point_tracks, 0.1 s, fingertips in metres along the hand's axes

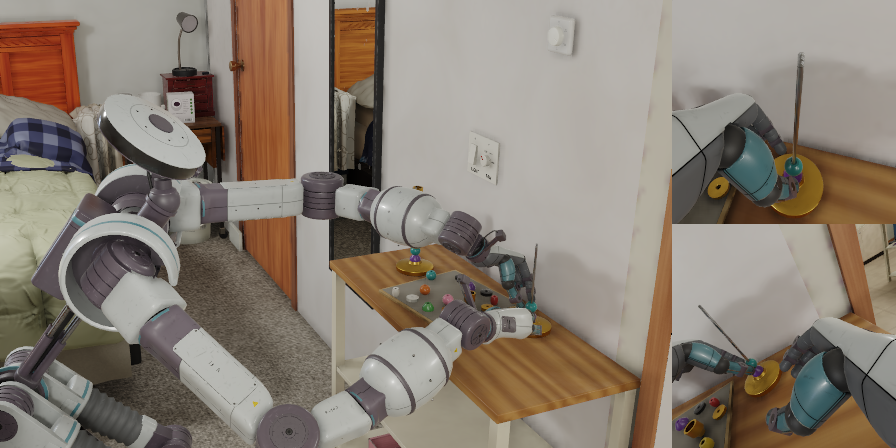R 389 229 1969, 5 18 98, 100 3 -5, 59, tips 22 19 153, 30 98 155, 6 98 154. L 466 186 2101, 41 91 2, -58 28 -77, 22, tips 21 -29 153, 22 -88 155, 8 -54 92. Base. Camera 1787, 0 -94 -34
0: (511.9, 318.9, 1.851)
1: (486.4, 321.6, 1.971)
2: (520.8, 323.0, 1.967)
3 thumb: (0.022, 0.019, 0.153)
4 index: (0.030, 0.098, 0.155)
5 middle: (0.006, 0.098, 0.154)
10: (504.4, 253.9, 2.098)
11: (520.4, 301.2, 2.085)
12: (527.4, 295.4, 2.117)
13 thumb: (0.021, -0.029, 0.153)
14 index: (0.022, -0.088, 0.155)
15 middle: (0.008, -0.054, 0.092)
base: (0.000, 0.000, 0.000)

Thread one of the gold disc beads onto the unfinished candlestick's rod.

0: (511.5, 318.3, 1.851)
1: (486.1, 321.2, 1.971)
2: (520.5, 322.5, 1.967)
4 index: (0.030, 0.097, 0.155)
5 middle: (0.006, 0.098, 0.155)
10: (488.4, 243.6, 2.115)
11: (503.3, 290.9, 2.101)
12: (510.9, 285.4, 2.133)
14 index: (0.022, -0.087, 0.155)
